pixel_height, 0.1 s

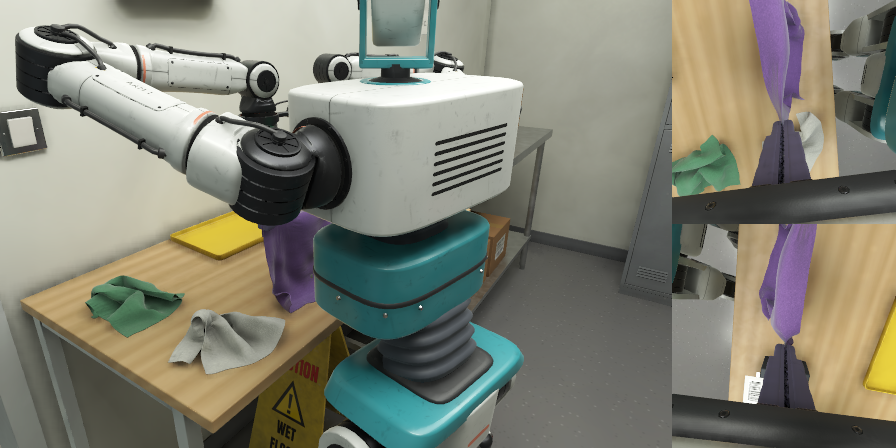R -8 342 1016, 0 100 0, -82 0 57, 2. L -134 342 835, 0 100 -1, 82 -1 -57, 2. Base. Camera 536, 0 38 92, 100 1 0

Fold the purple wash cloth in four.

R324196176500500501498 L257227176500500500498 B500500500
